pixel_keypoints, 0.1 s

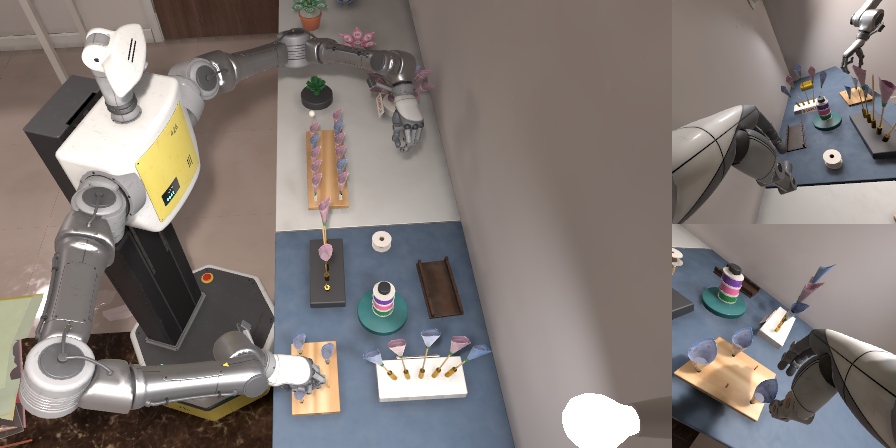R -88 366 1298, 3 61 80, 100 -6 1, 47, tips 13 19 134, 26 82 135, 6 82 135, -11 43 71. L 185 -217 1610, -10 82 56, -39 -55 74, 4, tips 17 -36 122, 18 -65 124, 7 -47 80, -11 -44 71. Base. Camera 1397, -3 -61 -79

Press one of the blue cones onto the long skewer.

R458704503446737503478734503t500500500i500500500m500500500r500500500 L570328500t500500500i500500500m500500500r500500500 B500500500
